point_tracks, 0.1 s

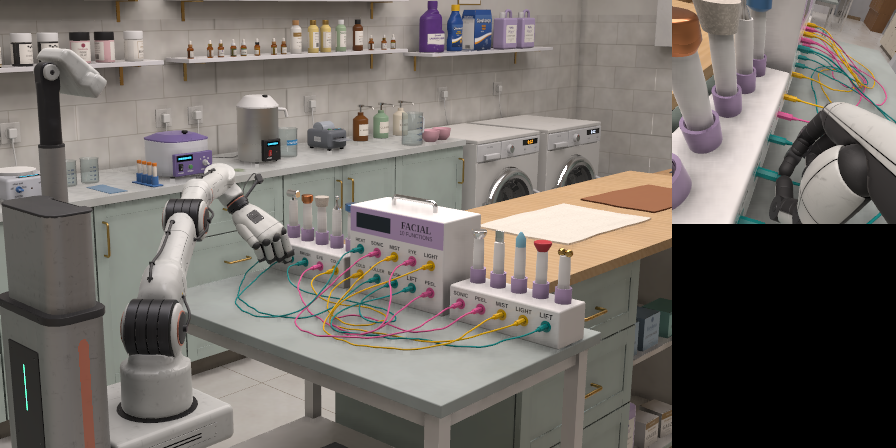R -155 110 2689, 28 83 48, 64 22 -74, 0, tips 24 55 154, 26 76 156, 9 63 91, -14 60 82, -31 59 74. Base. Camera 746, 0 -98 -22
0: (267.3, 226.9, 2.631)
1: (278.4, 260.9, 2.696)
2: (282.6, 262.7, 2.681)
3: (0.024, 0.055, 0.154)
4: (0.026, 0.076, 0.156)
5: (0.009, 0.063, 0.091)
6: (-0.014, 0.060, 0.082)
7: (-0.031, 0.059, 0.074)
base: (0.000, 0.000, 0.000)

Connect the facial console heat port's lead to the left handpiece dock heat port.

0: (269.5, 226.7, 2.634)
1: (280.7, 260.7, 2.700)
2: (284.9, 262.4, 2.685)
3: (0.025, 0.061, 0.151)
4: (0.028, 0.068, 0.153)
5: (0.009, 0.063, 0.092)
6: (-0.014, 0.061, 0.081)
7: (-0.030, 0.058, 0.075)
